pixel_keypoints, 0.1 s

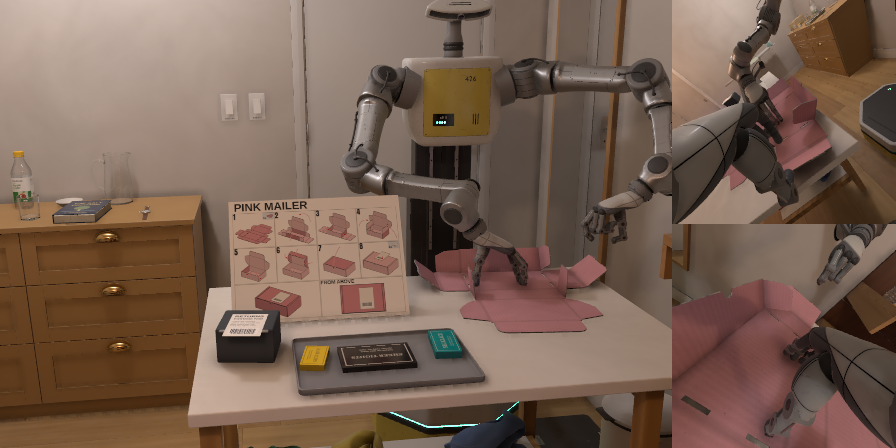R 429 149 1857, 4 97 24, 100 -5 2, 103, tips 9 -6 133, 25 113 135, 7 113 135, -11 114 131. L 714 46 1870, -10 97 24, 99 9 5, 28, tips 15 -20 122, 16 -83 123, 7 -47 80, -11 -44 72. Base. Camera 633, -2 -97 -25

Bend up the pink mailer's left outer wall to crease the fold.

R660524502634590503682587503t500500500i500500500m500507500r500501500 L791455498792521499773519499t500500500i500501500m500500500r500500500 B500500500
